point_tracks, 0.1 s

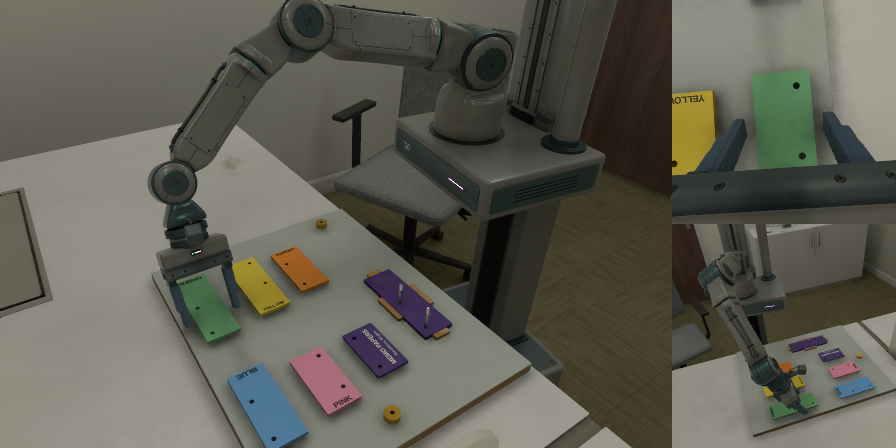R -213 147 876, 24 95 18, -84 30 -45, 76. Base. Camera 645, 0 -83 -55
0: (189.6, 242.3, 0.854)
1: (236.3, 298.9, 0.897)
2: (182.5, 319.8, 0.854)
base: (0.000, 0.000, 0.000)

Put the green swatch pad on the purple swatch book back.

0: (189.6, 242.3, 0.854)
1: (229.3, 301.5, 0.891)
2: (190.1, 316.8, 0.860)
